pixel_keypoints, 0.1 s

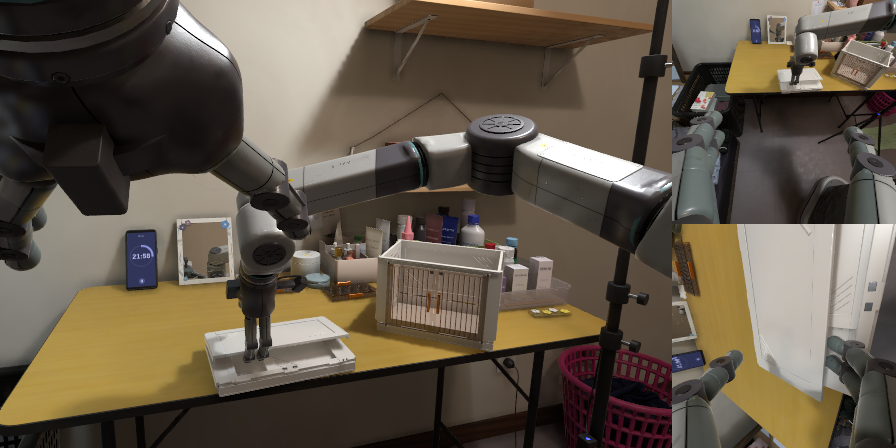R -153 181 784, -23 70 67, 31 71 -63, 90, tips 0 -54 145, 12 54 147, -12 53 147. L -97 1 256, -16 41 90, 98 -4 19, 126, tips 0 75 145, 12 -74 147, -12 -74 147. Camera 418, 2 -98 -20

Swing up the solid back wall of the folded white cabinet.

R421559504407584506419665503t500500501i500500500 L265281502457495501189509501
